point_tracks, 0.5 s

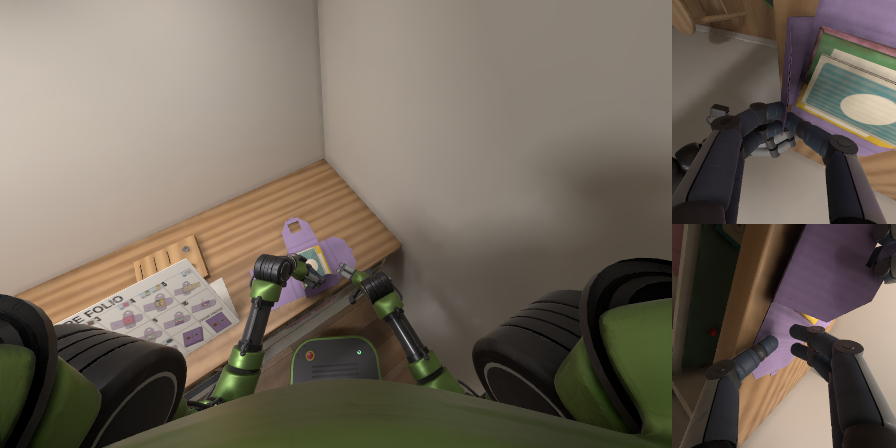R 30 178 858, -59 -18 79, -62 -53 -58, 12, tips 0 -15 146, 12 15 147, -12 14 146. L -59 193 794, 63 48 62, -40 -48 78, 0, tips 0 7 143, 12 -7 145, -12 -6 144. Base. Camera 1667, 0 -53 -85
0: (364.5, 281.5, 0.763)
1: (345.4, 271.2, 0.868)
2: (340.3, 267.8, 0.849)
3: (0.000, -0.015, 0.146)
4: (0.012, 0.015, 0.147)
5: (-0.012, 0.014, 0.146)
10: (293.4, 265.3, 0.720)
11: (317.5, 275.6, 0.802)
12: (319.5, 279.4, 0.786)
13: (0.000, 0.007, 0.143)
14: (0.012, -0.007, 0.145)
15: (-0.012, -0.006, 0.144)
base: (0.000, 0.000, 0.000)

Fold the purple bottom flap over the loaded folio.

0: (364.5, 281.8, 0.765)
1: (346.0, 272.0, 0.872)
2: (339.8, 267.8, 0.849)
3: (0.000, -0.023, 0.148)
4: (0.012, 0.014, 0.146)
5: (-0.012, 0.015, 0.146)
10: (291.3, 259.5, 0.731)
11: (314.9, 269.7, 0.815)
12: (316.8, 273.5, 0.800)
13: (0.000, 0.004, 0.142)
14: (0.012, -0.005, 0.144)
15: (-0.012, -0.003, 0.143)
